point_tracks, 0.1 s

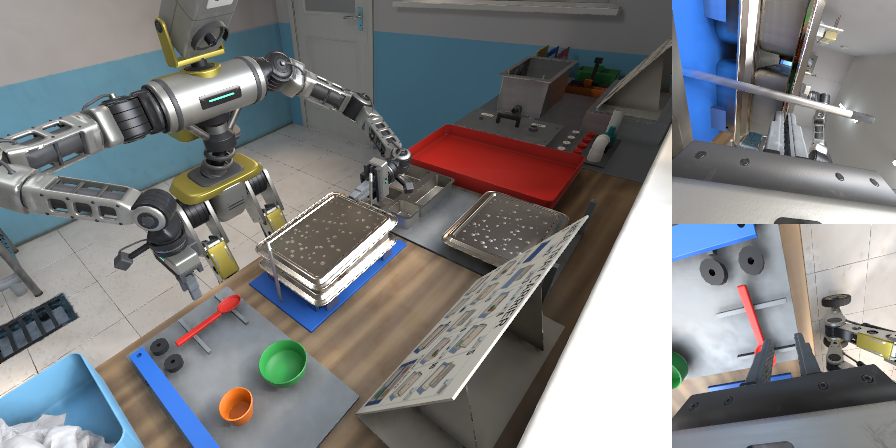R -311 139 776, 7 79 61, -74 -37 56, 30. L 49 -69 966, -67 56 -49, -14 -74 -66, 4. Base. Camera 1448, -7 -79 -61
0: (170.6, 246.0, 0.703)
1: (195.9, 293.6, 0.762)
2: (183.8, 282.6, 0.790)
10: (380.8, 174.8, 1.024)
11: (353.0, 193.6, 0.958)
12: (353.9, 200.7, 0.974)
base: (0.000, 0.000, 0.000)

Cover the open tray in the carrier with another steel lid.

10: (380.8, 175.6, 1.025)
11: (353.1, 195.8, 0.962)
12: (354.0, 201.6, 0.975)
